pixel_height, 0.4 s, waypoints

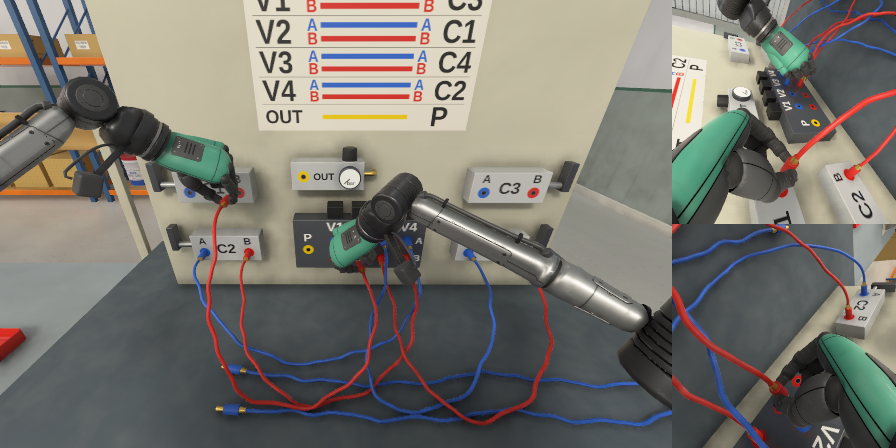R 49 347 474, 30 76 58, -94 35 2, 0, tips 11 36 124, 17 58 125, 7 45 62, -10 43 56, -22 42 51. L -205 201 481, -1 81 58, -100 -1 -1, 1, tips 14 -36 124, 16 -59 125, 7 -45 63, -10 -43 56, -22 -42 51. Base. Head 0 22. Camera 500, 0 47 89, 100 0 0

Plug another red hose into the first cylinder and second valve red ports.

R360267121501500500499t511535482i506467481m500500500r500500499l500500500 L230198287501500499499t503474490i504527488m499499499r500500499l501501501 B500500500
